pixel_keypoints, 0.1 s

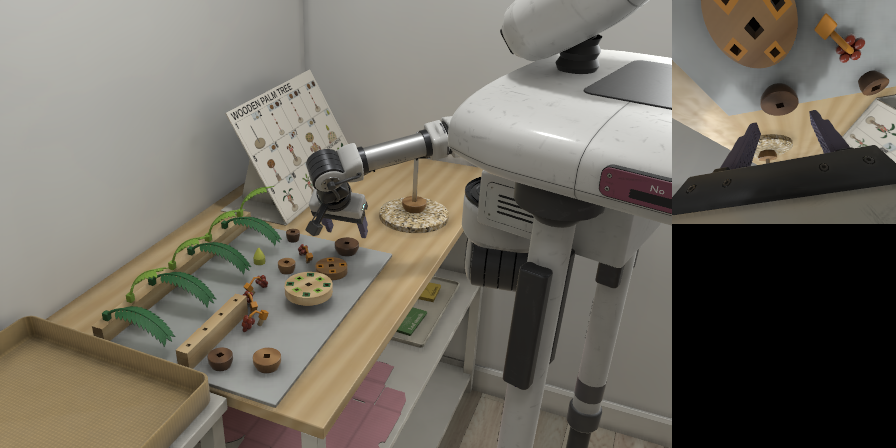R 23 11 1513, 19 52 84, -94 -16 31, 70. Base. Camera 774, -1 -89 -46

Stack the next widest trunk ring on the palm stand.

R499465501
